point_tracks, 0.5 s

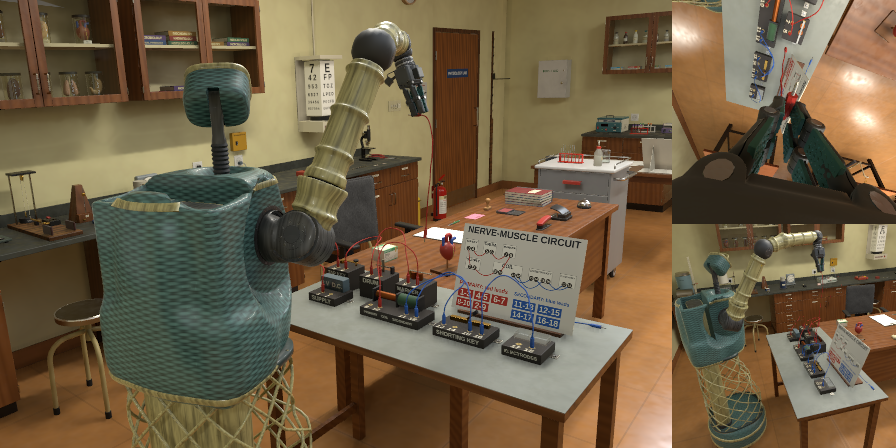R 278 -385 1993, 30 95 2, 63 -22 75, 10. Base. Camera 817, -4 -97 -24
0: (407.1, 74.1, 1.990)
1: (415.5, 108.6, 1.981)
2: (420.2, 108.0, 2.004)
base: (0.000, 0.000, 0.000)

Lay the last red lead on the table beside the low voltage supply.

0: (403.7, 74.2, 1.976)
1: (412.7, 108.9, 1.970)
2: (416.0, 108.4, 1.985)
